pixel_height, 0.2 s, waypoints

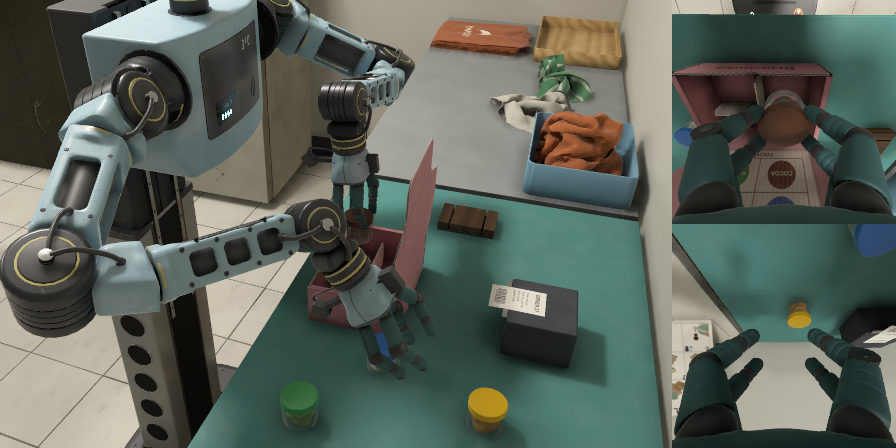R 105 612 621, 61 77 -20, 31 0 95, 49, tips 19 -33 131, 19 32 131, -19 32 131, -19 -32 131. L 42 629 982, 13 99 -4, 32 0 95, 40, tips 19 28 130, 19 -28 130, -19 -27 130, -19 27 131. Base. Camera 767, 0 55 83, 100 0 0

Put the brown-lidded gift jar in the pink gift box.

R413347155501500500501t500500500i500500500m500500500r500500500 L357228106500500500485t500491498i500515496m500514496r500486496 B500500500
